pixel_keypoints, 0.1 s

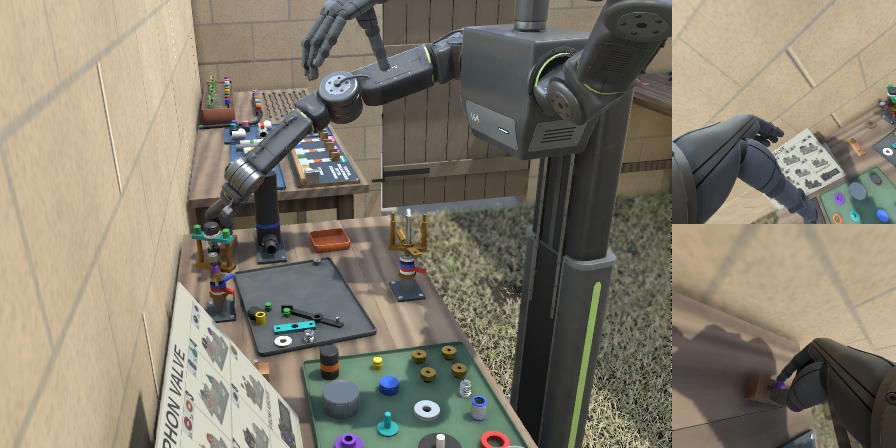R -272 30 1492, 13 82 56, -88 -16 44, 2, tips 13 29 105, 14 50 105, 5 36 61, -8 34 54, -18 33 49. L 15 -200 779, 3 91 41, 96 -15 26, 81, tips 13 10 103, 18 -89 104, 3 -90 105, -11 -90 102, -24 -88 86. Base. Camera 1522, -3 -91 -40

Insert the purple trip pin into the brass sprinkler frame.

R377453499391516500386514498t501513495i502488495m500500497r500500499l501500499 L508126500547260500473269500 B500500500
